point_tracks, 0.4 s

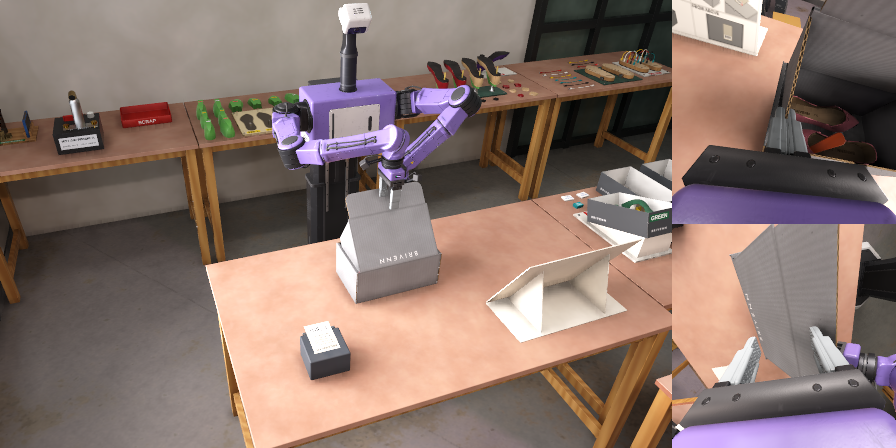R 170 -80 1792, -2 83 56, -35 -53 77, 70. L 284 -7 1965, 30 91 -30, -91 18 -36, 2. Base. Camera 1255, 1 -83 -56
0: (390.8, 164.8, 1.725)
1: (393.9, 205.0, 1.757)
2: (382.1, 191.2, 1.827)
10: (404.2, 190.9, 2.001)
11: (412.9, 221.7, 1.961)
12: (418.3, 220.6, 1.969)
base: (0.000, 0.000, 0.000)

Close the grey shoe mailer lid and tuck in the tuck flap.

0: (387.7, 171.5, 1.756)
1: (391.0, 210.9, 1.788)
2: (379.4, 197.1, 1.858)
10: (404.2, 191.0, 2.001)
11: (413.2, 221.8, 1.961)
12: (418.1, 220.8, 1.968)
